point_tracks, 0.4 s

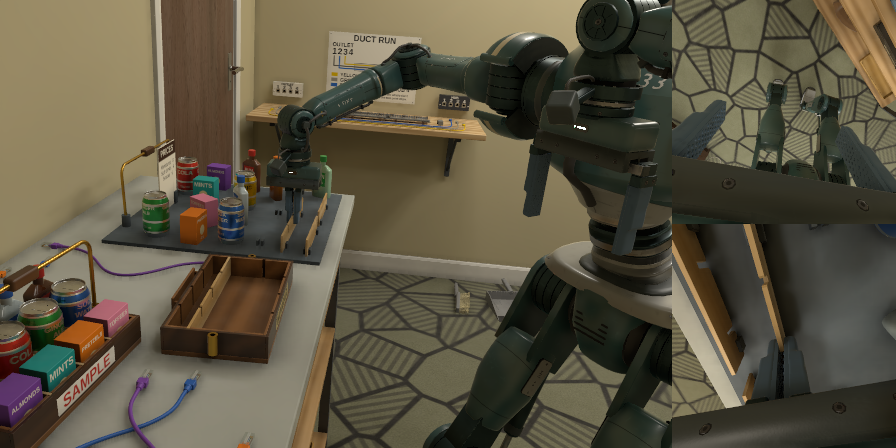R -93 -15 1292, -6 93 36, -99 -9 9, 3. L 262 -1 655, -6 93 35, -50 -33 80, 110. Base. Camera 1304, 6 -93 -35
0: (293.8, 162.4, 1.249)
1: (297.4, 216.7, 1.291)
2: (286.8, 215.7, 1.293)
10: (597.9, 112.4, 0.613)
11: (529.0, 203.4, 0.707)
12: (626.7, 243.1, 0.603)
base: (0.000, 0.000, 0.000)

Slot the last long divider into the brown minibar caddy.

0: (293.8, 140.9, 1.221)
1: (296.6, 197.0, 1.263)
2: (287.2, 196.1, 1.265)
